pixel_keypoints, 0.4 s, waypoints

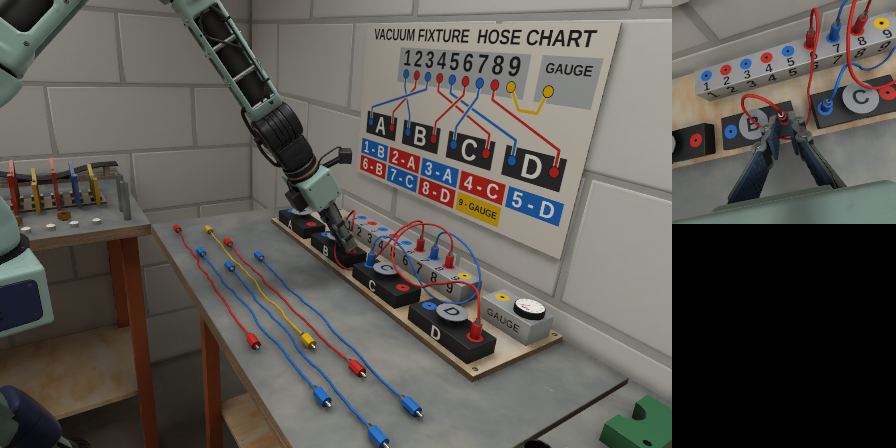R 18 32 942, 42 69 59, 53 34 -78, 14. Base. Camera 1287, 6 -93 -36

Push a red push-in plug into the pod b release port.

R482468511504529503509534515 B500500500
